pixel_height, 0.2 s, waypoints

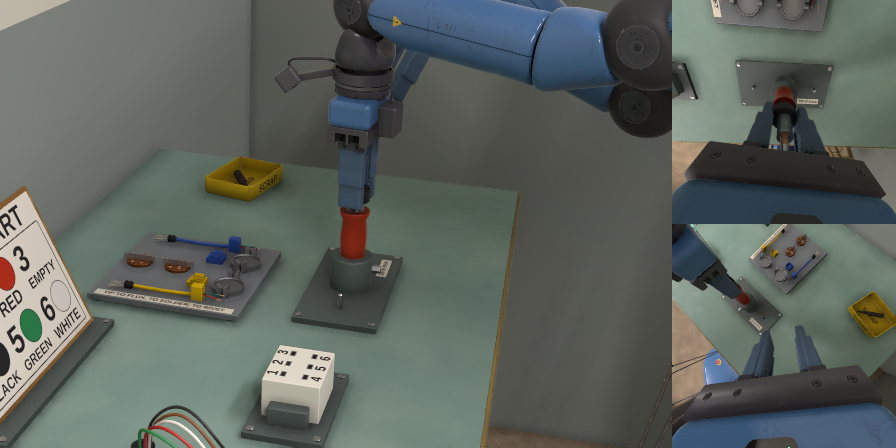R 84 381 1338, -44 82 -38, -66 0 75, 32. L 47 461 1157, 0 100 0, 34 0 94, 31. Base. Camera 593, 2 40 92, 100 -5 0

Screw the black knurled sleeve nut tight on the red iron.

R385085212 L356191132499491500511 B500500500
